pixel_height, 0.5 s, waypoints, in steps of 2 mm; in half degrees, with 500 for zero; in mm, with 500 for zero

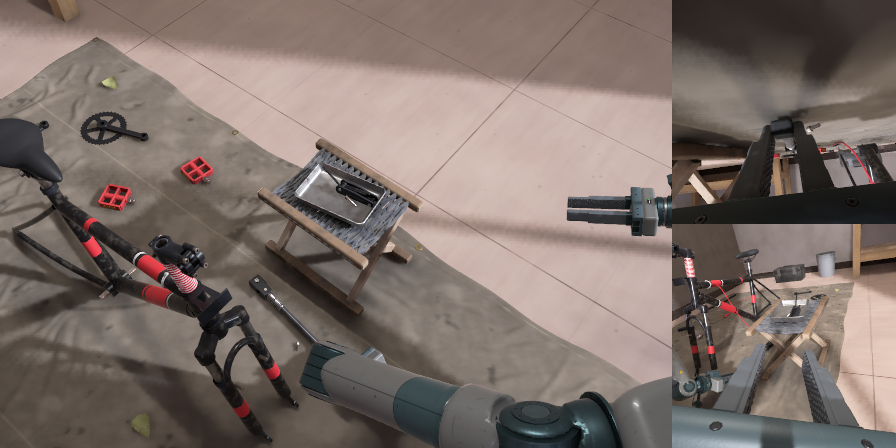R 534 1161 878, -94 26 23, 31 33 89, 45. L -13 1572 723, -58 51 63, -73 0 -68, 23. Camera 1596, 1 81 58, 100 -1 0

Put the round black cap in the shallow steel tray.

R572208217 L324346022503500502477
